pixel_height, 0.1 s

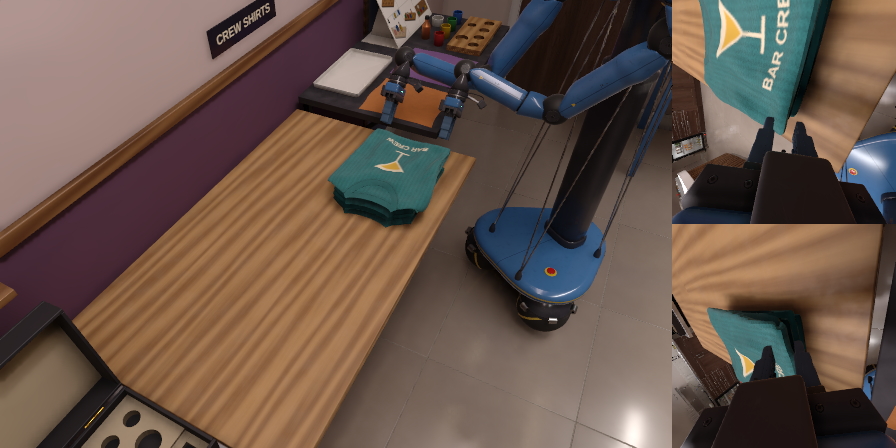R 147 1031 1571, -31 77 -56, 37 64 67, 28. L 338 1032 1465, -30 78 -55, 37 63 68, 28. Base. Camera 1144, -2 70 71, 100 3 0

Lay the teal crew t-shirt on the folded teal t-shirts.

R386116126504500499500 L444132125503500498500 B500500500
